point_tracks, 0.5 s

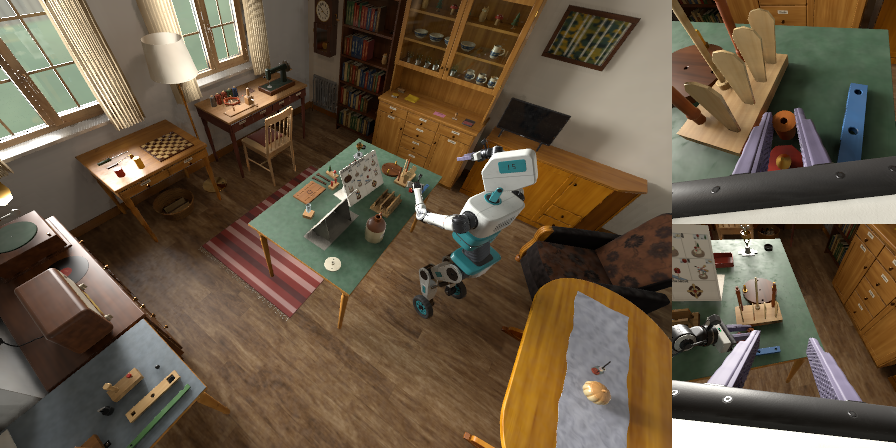R 908 -478 2012, -46 -7 89, 83 -40 40, 66. L 654 -335 2369, 15 -21 97, 97 22 -11, 31. Base. Camera 1589, 6 -64 -76
0: (476.4, 154.0, 1.906)
1: (457.4, 158.4, 1.995)
2: (465.2, 154.8, 2.030)
10: (414.0, 184.4, 2.254)
11: (415.3, 184.0, 2.367)
12: (409.3, 182.8, 2.372)
base: (0.000, 0.000, 0.000)

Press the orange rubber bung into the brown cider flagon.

10: (415.0, 182.5, 2.227)
11: (414.1, 181.6, 2.342)
12: (411.7, 181.2, 2.344)
